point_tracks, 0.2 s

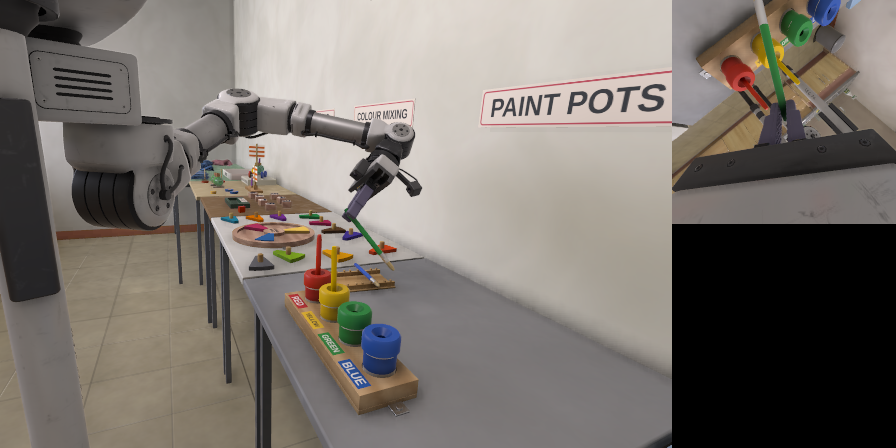R 30 -21 711, -49 73 -47, 40 -29 -87, 9. Base. Camera 1130, 5 -97 -23
0: (377.0, 171.1, 0.768)
1: (347.1, 214.6, 0.724)
2: (353.5, 209.9, 0.699)
base: (0.000, 0.000, 0.000)

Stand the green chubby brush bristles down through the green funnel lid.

0: (382.0, 174.1, 0.747)
1: (347.8, 213.4, 0.694)
2: (355.6, 209.7, 0.673)
